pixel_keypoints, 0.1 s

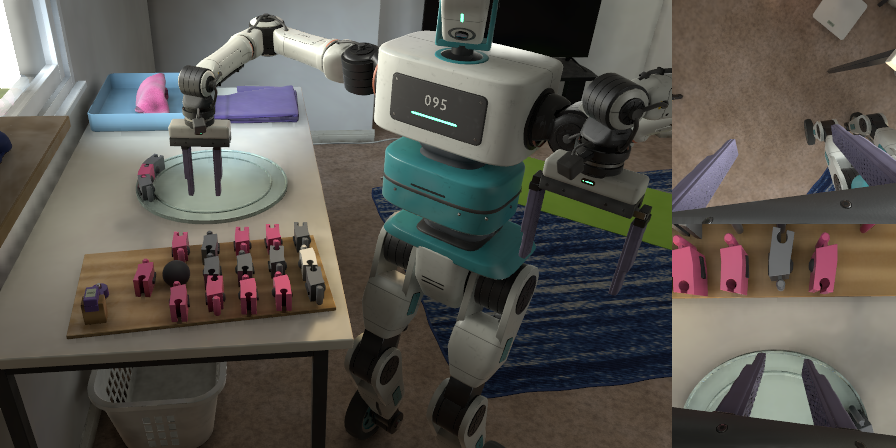R -304 -81 1476, -4 85 53, -100 -1 -6, 50. L 349 63 951, -3 85 53, -78 -35 52, 128. Base. Camera 821, 3 -85 -53

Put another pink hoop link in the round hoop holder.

R376388476395460478365460476 L750457500 B500500500
